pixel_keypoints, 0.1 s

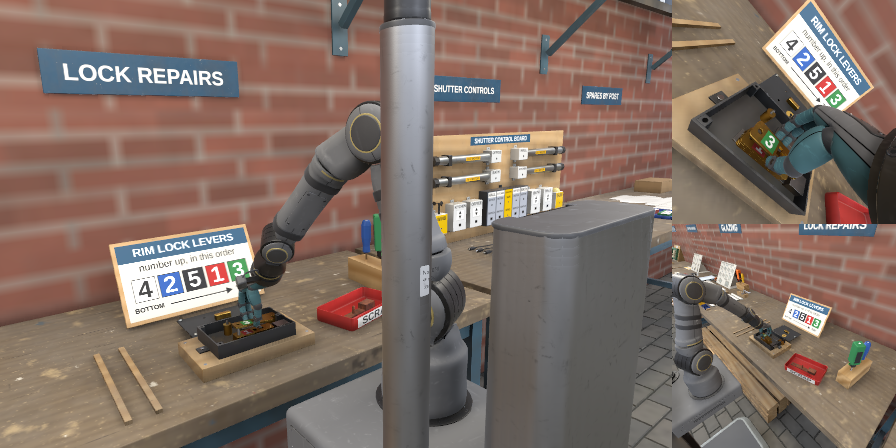R -180 205 983, 2 98 20, -59 -15 79, 24, tips 13 21 104, 20 57 105, 5 57 106. Base. Camera 1352, -3 -98 -20

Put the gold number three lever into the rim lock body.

R412562498419645506413638494t500509498i500496499m500495498 B500500500
